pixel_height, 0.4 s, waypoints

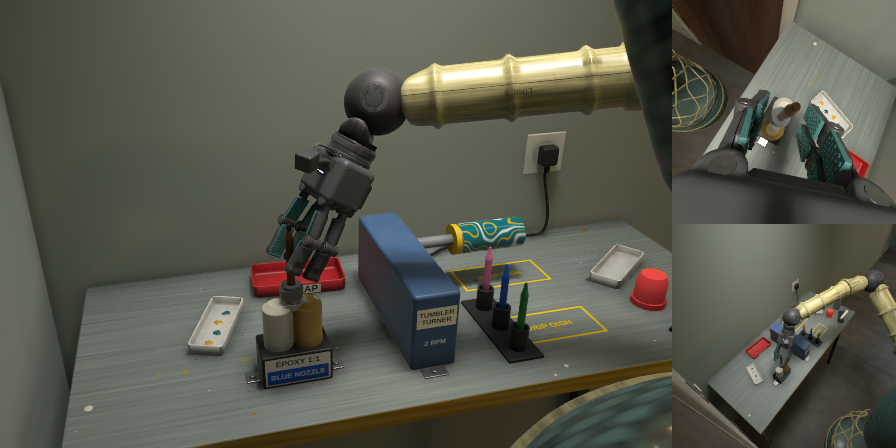R -56 425 793, -47 84 -26, -48 0 88, 48. Camera 613, 0 43 90, 100 1 0

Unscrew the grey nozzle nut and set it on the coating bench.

R284278159501498497499
